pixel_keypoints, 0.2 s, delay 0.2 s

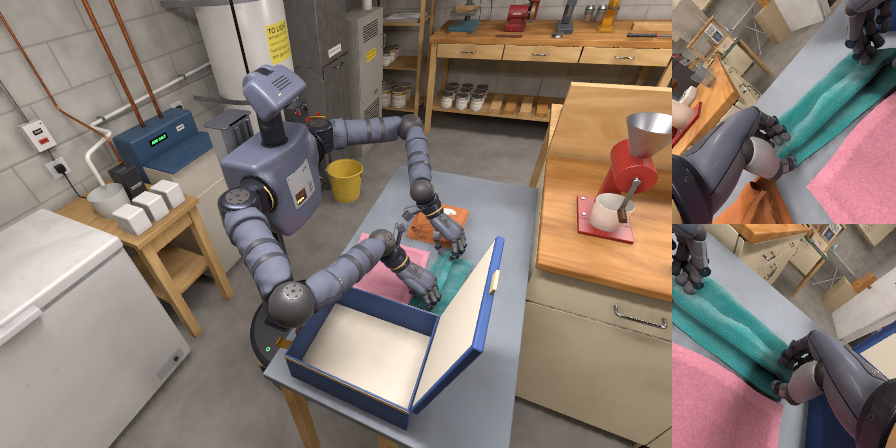R 248 210 995, 15 77 61, 88 18 -44, 27, tips 15 26 124, 21 68 126, 4 68 125, -13 68 122, -27 70 110. L 355 96 1117, 14 79 60, -70 -35 62, 26, tips 15 -26 125, 21 -67 125, 4 -67 125, -13 -68 122, -28 -69 110. Base. Camera 854, -9 -76 -64

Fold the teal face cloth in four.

R589565497573601503592611505t500496500i500503500m500502500r500502500l500503500 L613502493599536504614548503t500503500i500496500m500497500r500497500l500496500 B500500500
